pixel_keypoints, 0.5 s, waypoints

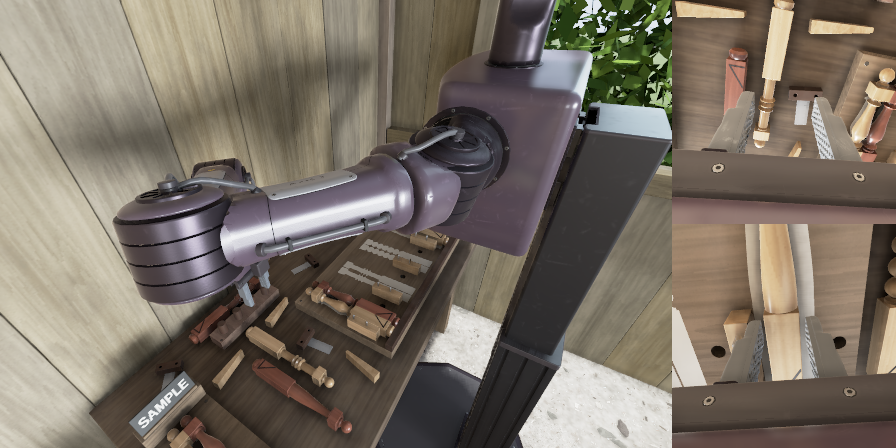R 280 3 1109, 6 80 59, 56 -52 65, 34. L -177 151 733, 7 79 60, 46 -56 68, 47. Base. Camera 1546, -6 -81 -59

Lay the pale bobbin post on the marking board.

R600418517592471512598458519 L417598591436634577417663584 B500500500
